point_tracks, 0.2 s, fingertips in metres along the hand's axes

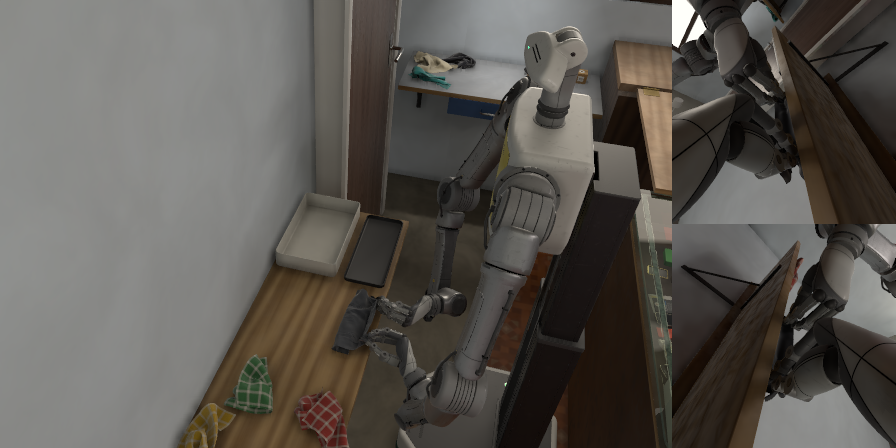R 132 239 1772, -94 -34 6, -23 51 -83, 0, tips 17 43 135, 27 53 136, 6 52 136, -11 51 132. L 94 323 1675, -93 -36 8, -33 74 -59, 0, tips 17 -43 135, 26 -55 135, 7 -54 136, -12 -51 132. Base. Camera 1371, 1 -75 -66
0: (418.3, 318.2, 1.765)
1: (380.4, 302.0, 1.780)
2: (379.2, 306.2, 1.764)
3 thumb: (0.017, 0.043, 0.135)
4 index: (0.027, 0.053, 0.136)
5 middle: (0.006, 0.052, 0.136)
6 ring: (-0.011, 0.051, 0.132)
10: (409.2, 354.9, 1.665)
11: (367.6, 341.9, 1.669)
12: (369.7, 335.8, 1.681)
13 thumb: (0.017, -0.043, 0.135)
14 index: (0.026, -0.055, 0.135)
15 middle: (0.007, -0.054, 0.136)
16 ring: (-0.012, -0.051, 0.132)
base: (0.000, 0.000, 0.000)

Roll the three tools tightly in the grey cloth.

0: (418.4, 318.2, 1.765)
1: (380.4, 302.1, 1.780)
2: (379.2, 306.3, 1.764)
3 thumb: (0.019, 0.063, 0.127)
4 index: (0.023, 0.042, 0.131)
5 middle: (0.006, 0.048, 0.133)
6 ring: (-0.011, 0.053, 0.132)
10: (409.2, 355.0, 1.665)
11: (367.6, 342.1, 1.668)
12: (369.7, 336.0, 1.680)
13 thumb: (0.019, -0.061, 0.127)
14 index: (0.023, -0.047, 0.132)
15 middle: (0.006, -0.048, 0.133)
16 ring: (-0.012, -0.053, 0.132)
